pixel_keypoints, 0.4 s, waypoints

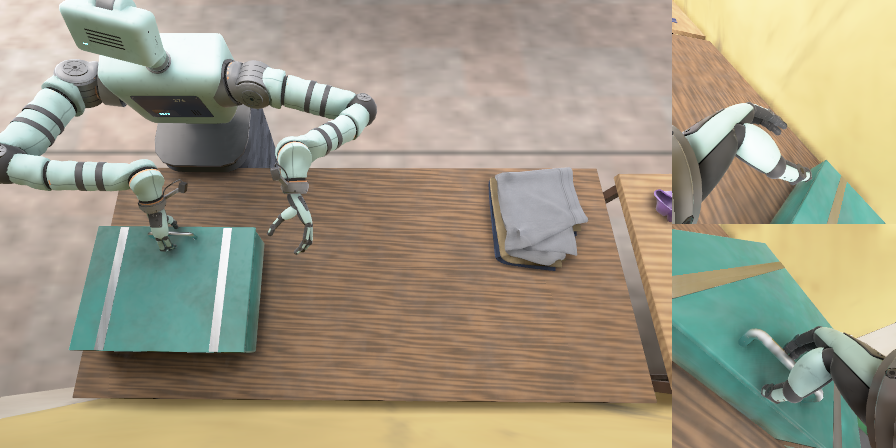R -462 35 1032, 1 33 95, -1 95 -33, 44, tips 13 11 104, 18 68 105, 3 67 105. L -121 40 859, -57 81 9, -82 -57 -5, 63, tips 13 -2 105, 18 -77 105, 3 -78 105. Base. Camera 1135, -1 -33 -94

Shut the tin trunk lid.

R317495494339498496335534493t500495500i500505500m500506500 L477462500433508500464540500t500500500i500500500m500500500 B500500500
